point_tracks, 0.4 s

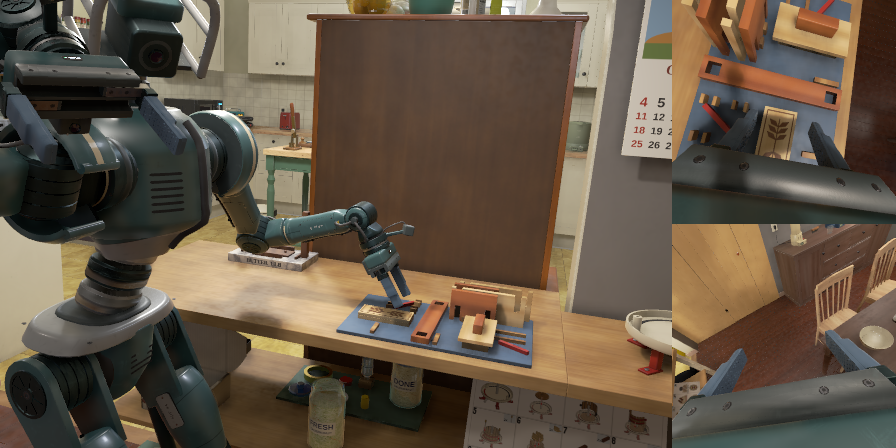R -199 -73 517, 61 65 -46, -69 15 -71, 110. L 152 169 1336, 44 90 3, -33 19 -92, 72. Base. Camera 1324, 5 -97 -22
0: (62.6, 72.3, 0.572)
1: (178.2, 138.9, 0.563)
2: (38.5, 145.6, 0.471)
10: (377.2, 249.4, 1.333)
11: (395.3, 301.7, 1.293)
12: (404.3, 289.5, 1.378)
base: (0.000, 0.000, 0.000)

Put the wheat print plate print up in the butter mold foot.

10: (376.9, 251.4, 1.335)
11: (394.6, 303.8, 1.296)
12: (403.5, 291.5, 1.381)
